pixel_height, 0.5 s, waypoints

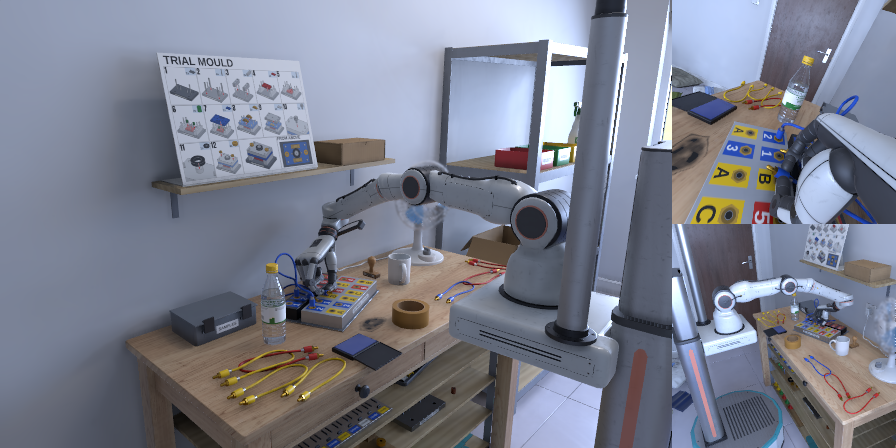R -39 600 1439, 14 94 -31, -65 -15 -75, 0, tips 25 53 153, 26 83 156, 9 64 89, -14 61 79, -31 60 72. Base. Camera 641, 0 25 97, 100 0 0

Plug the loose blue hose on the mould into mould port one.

R323290056t500503499i500495498m500500499r499500500l501500500 B500500500
